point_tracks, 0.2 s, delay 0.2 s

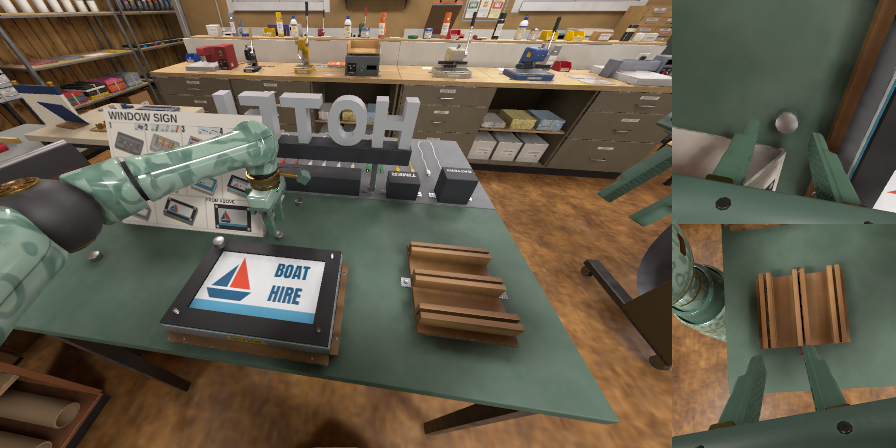R 365 -26 278, -44 64 63, 0 -70 72, 35. L -155 -3 576, -1 72 70, -13 69 -71, 46. Base. Head 0 44. Camera 450, 0 -72 -70
0: (796.9, 109.1, 0.203)
1: (651.5, 217.1, 0.258)
2: (609.6, 188.7, 0.298)
10: (264.8, 182.3, 0.492)
11: (270.5, 230.9, 0.552)
12: (278.7, 213.3, 0.599)
base: (0.000, 0.000, 0.000)
head: (0.001, 0.768)

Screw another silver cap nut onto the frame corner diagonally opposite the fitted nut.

0: (797.2, 109.0, 0.202)
1: (651.7, 217.2, 0.258)
2: (609.7, 188.8, 0.298)
10: (268.2, 196.6, 0.514)
11: (273.3, 241.8, 0.575)
12: (281.0, 224.0, 0.621)
